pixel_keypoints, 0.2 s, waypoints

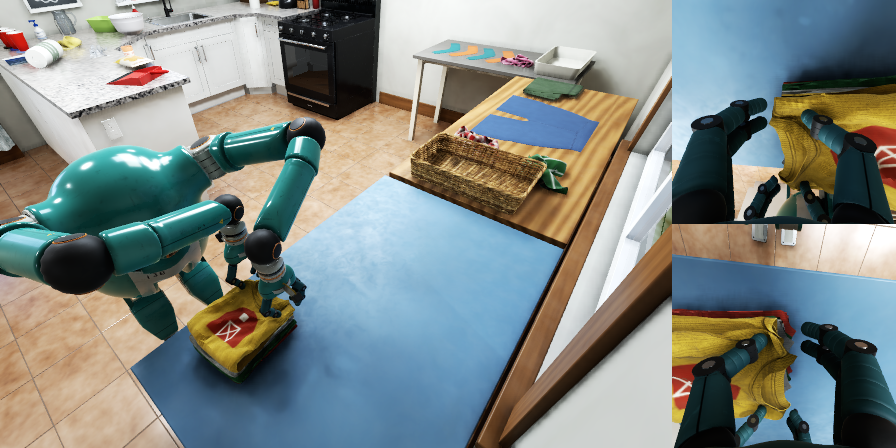R -239 147 909, 4 77 64, 54 -56 64, 37, tips 0 -27 145, 12 27 146, -12 27 147. L -125 205 830, 9 68 73, -71 55 -43, 37, tips 0 27 145, 12 -26 146, -12 -27 146. Base. Camera 1574, -3 -75 -66

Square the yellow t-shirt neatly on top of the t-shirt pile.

R404529505407586508420568502t500501500i500501500m500501500 L439580500442629502457610498t500500500i500500500m500500500 B500500500
